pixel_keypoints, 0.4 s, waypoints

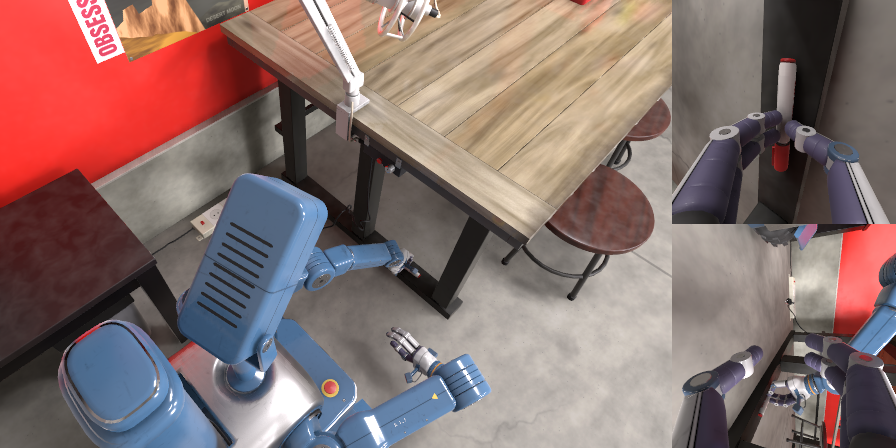R 181 359 1372, -69 -43 59, -15 -71 -69, 46, tips 0 -32 145, 12 31 147, -12 31 147. L 255 153 1655, 33 24 91, -60 80 1, 3, tips 0 10 145, 12 -10 147, -12 -11 147. Camera 1491, 3 -58 -81

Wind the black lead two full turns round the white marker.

R587705500557677498556662503t500500501i500500500m500500500 L559553500564562499566559499t500495498i500505498m500505498
